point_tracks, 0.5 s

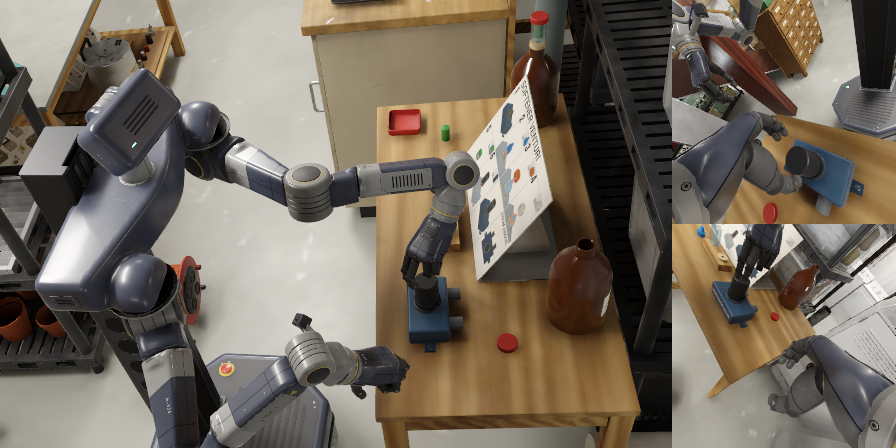R 77 297 1438, 12 67 73, 88 -42 24, 49, tips 15 15 124, 24 79 126, 6 79 125, -10 40 66, -22 39 60. L 185 95 1639, 12 66 74, 65 -61 44, 64, tips 15 -7 124, 24 -87 126, 6 -87 125, -10 -40 66, -22 -39 60. Base. Camera 1462, -13 -67 -74
0: (370.6, 348.1, 1.350)
1: (360.1, 392.8, 1.430)
2: (392.6, 375.1, 1.446)
3: (0.015, 0.015, 0.124)
4: (0.024, 0.079, 0.126)
5: (0.006, 0.079, 0.125)
6: (-0.010, 0.040, 0.066)
7: (-0.022, 0.039, 0.060)
10: (420.6, 230.8, 1.550)
11: (435.0, 255.5, 1.657)
12: (410.8, 281.1, 1.620)
13: (0.015, -0.007, 0.124)
14: (0.024, -0.087, 0.126)
15: (0.006, -0.087, 0.125)
16: (-0.010, -0.040, 0.066)
17: (-0.022, -0.039, 0.060)
base: (0.000, 0.000, 0.000)

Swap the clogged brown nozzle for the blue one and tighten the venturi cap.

0: (385.1, 341.2, 1.377)
1: (375.7, 386.7, 1.455)
2: (405.3, 366.9, 1.475)
5: (0.006, 0.080, 0.125)
6: (-0.010, 0.041, 0.066)
7: (-0.021, 0.039, 0.060)
10: (422.5, 231.6, 1.554)
11: (438.0, 256.9, 1.659)
12: (411.2, 280.9, 1.626)
13: (0.014, -0.007, 0.124)
15: (0.006, -0.086, 0.125)
17: (-0.021, -0.039, 0.059)
